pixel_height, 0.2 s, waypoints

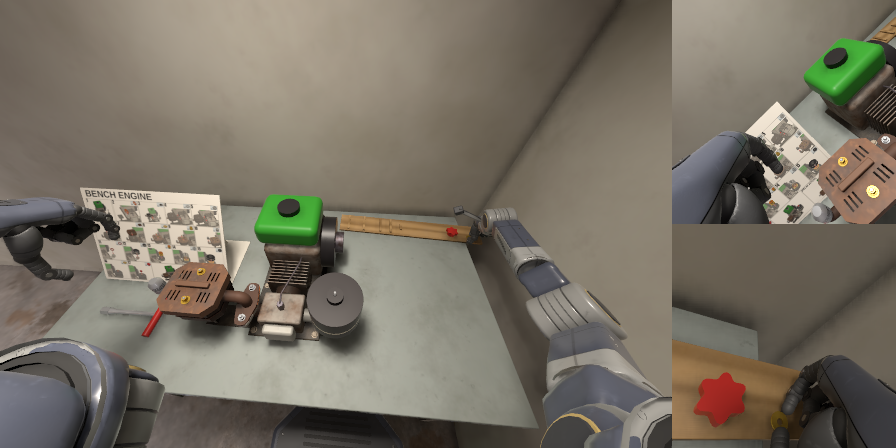R 504 655 533, 0 100 0, 56 0 83, 5, tips 18 32 107, 19 60 108, 6 43 67, -9 40 59, -21 40 54. L -410 309 219, 1 100 -1, -26 0 -97, 44, tips 15 -6 120, 15 -88 122, 7 -44 74, -10 -40 66, -21 -39 59. Base. Head 5 47. Camera 672, 0 73 68, 100 0 0

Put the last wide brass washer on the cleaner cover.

R471228091500485500495t500501498i501495498m500501497r500500500l500501499 L089253363500501499501t500500500i500501499m500500499r500500499l500500500 B500500500
